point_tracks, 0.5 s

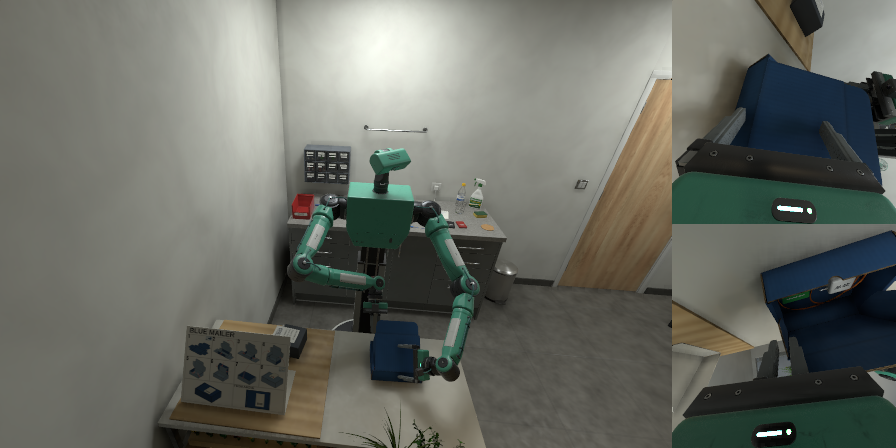R 176 480 1403, -5 95 -30, 99 1 -13, 16. L 277 583 1315, -69 18 70, 5 -95 30, 110. Base. Camera 2122, 2 -87 -49
0: (374.3, 301.8, 1.439)
1: (369.9, 328.8, 1.406)
2: (378.0, 329.3, 1.401)
10: (425.7, 364.3, 1.231)
11: (400.1, 344.1, 1.334)
12: (400.5, 377.3, 1.295)
base: (0.000, 0.000, 0.000)

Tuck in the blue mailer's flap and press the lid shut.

0: (382.7, 282.7, 1.431)
1: (378.2, 309.4, 1.404)
2: (386.2, 309.8, 1.402)
10: (425.5, 364.0, 1.232)
11: (399.9, 344.1, 1.336)
12: (400.5, 377.4, 1.296)
